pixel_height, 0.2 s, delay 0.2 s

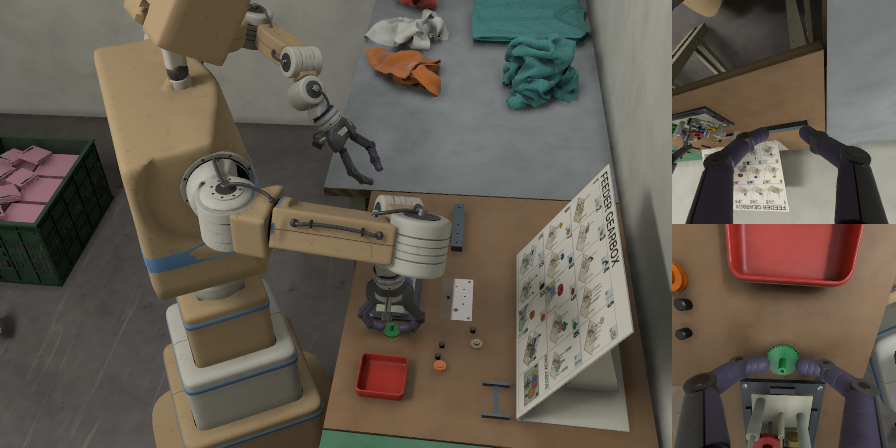R 32 1194 1014, 0 100 0, -99 0 17, 26, tips 0 -23 130, 0 19 130. L 12 1088 1395, 58 76 -28, 43 0 90, 35, tips 0 26 146, 0 -25 147. Base. Camera 1196, -4 66 75, 100 7 0

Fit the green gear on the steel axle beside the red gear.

R390309052500552500485t500509496i500487494 L372172108500500500499t500500500i500500500 B500500500
